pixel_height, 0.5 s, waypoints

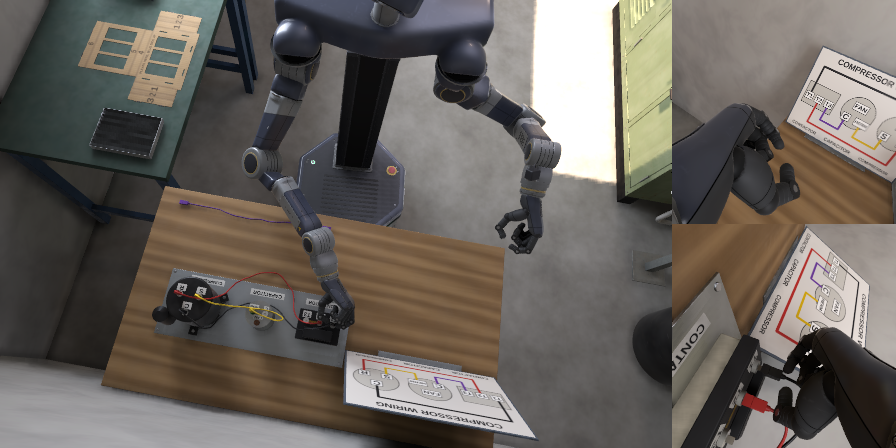R 47 1271 136, -34 44 -83, 92 0 -38, 7, tips 13 32 105, 18 64 109, 6 44 66, -10 42 57, -22 41 52. L 475 1096 325, -62 64 -45, -59 -1 80, 9, tips 17 -29 107, 18 -64 107, 7 -43 74, -10 -40 66, -21 -39 59. Base. Camera 1360, 5 95 32, 100 -5 0

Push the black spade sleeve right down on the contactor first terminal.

R329326092500502501499t504499501i500498500m500500508r500499506l500499506 L503243264500500500501t500500500i500500500m500500500r500500500l501500500 B500500500
